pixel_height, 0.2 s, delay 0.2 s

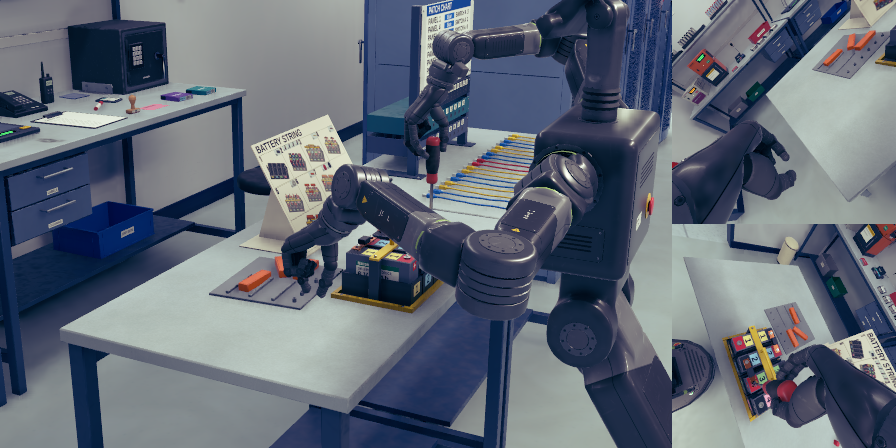R 214 484 1991, 30 95 4, -94 31 -13, 26, tips 15 26 124, 24 67 125, 6 69 125, -10 42 57, -21 40 52. L -36 591 1451, 0 100 0, 81 0 -58, 6, tips 16 -32 124, 16 -62 126, 6 -43 74, -10 -40 66, -22 -39 59. Base. Camera 792, 0 31 95, 100 0 0

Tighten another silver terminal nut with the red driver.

R431148308500605500485t502511497i499495499m500495499r500501499l500501499 L312287201500500500501t500500500i500500500m500500500r500500500l500500499 B500500500
